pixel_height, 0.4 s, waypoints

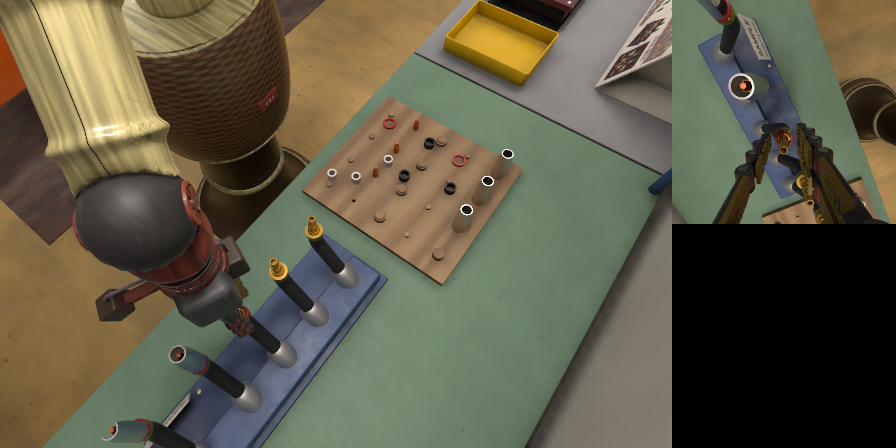R -160 553 146, 0 100 0, -49 0 87, 36. Camera 711, -4 90 44, 100 5 0

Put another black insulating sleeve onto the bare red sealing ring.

R234295196
